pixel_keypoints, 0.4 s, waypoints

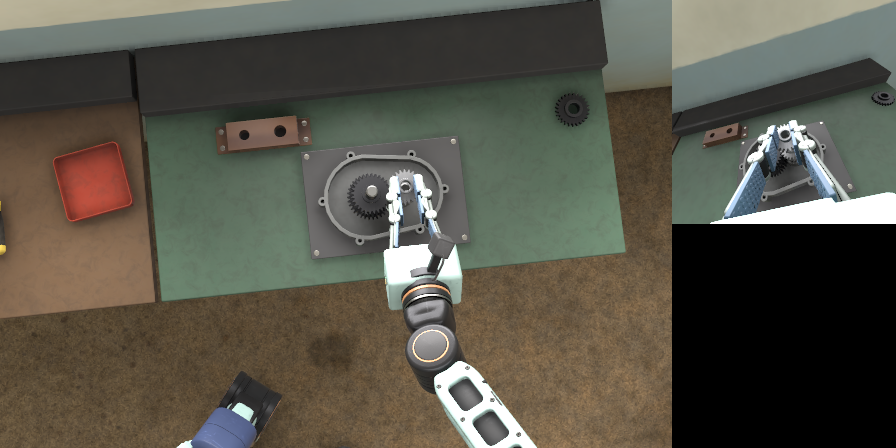R 102 -46 1288, -8 -75 65, 99 -10 0, 21. Camera 1427, -1 -8 -100

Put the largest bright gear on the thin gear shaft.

R580551521562456519576453519
